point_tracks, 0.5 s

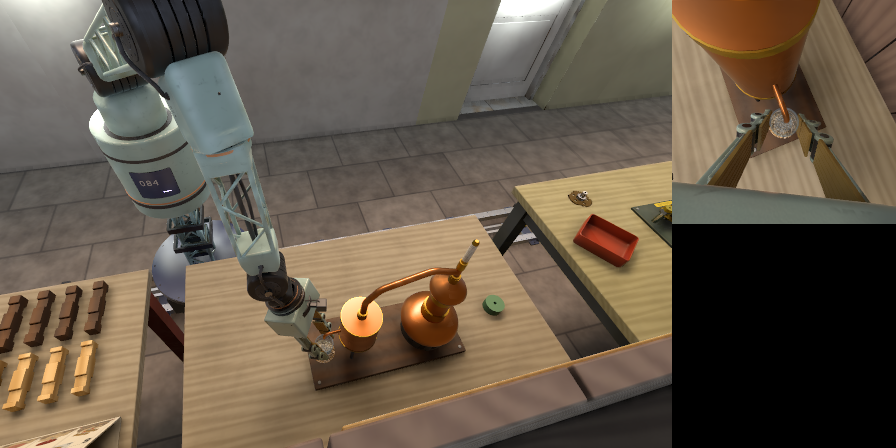R -35 332 950, 33 67 67, -25 75 -62, 49. Base. Camera 1027, 5 -63 -78
0: (305.7, 322.0, 0.870)
1: (325.7, 330.7, 0.972)
2: (318.9, 354.7, 0.929)
base: (0.000, 0.000, 0.000)

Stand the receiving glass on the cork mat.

0: (305.8, 322.0, 0.870)
1: (326.4, 328.0, 0.977)
2: (318.0, 357.7, 0.924)
